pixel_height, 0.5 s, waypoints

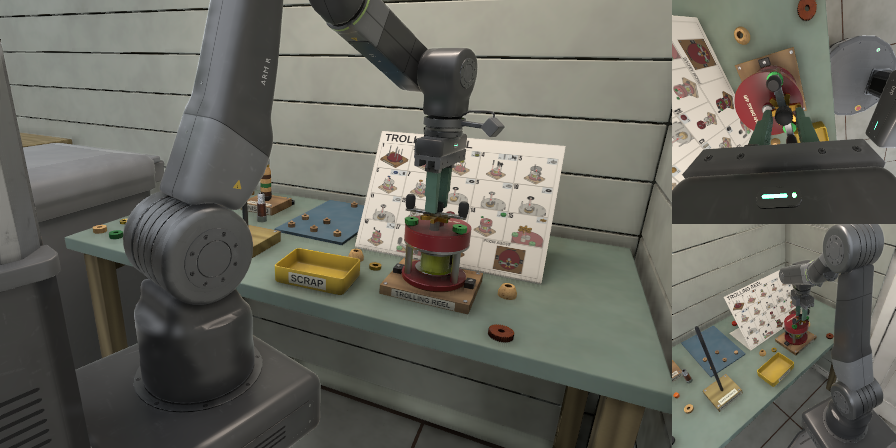R 185 236 795, 0 100 0, -59 0 -81, 33. Base. Camera 417, 1 33 94, 100 -2 0

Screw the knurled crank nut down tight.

R436202182500372500500 B500500500
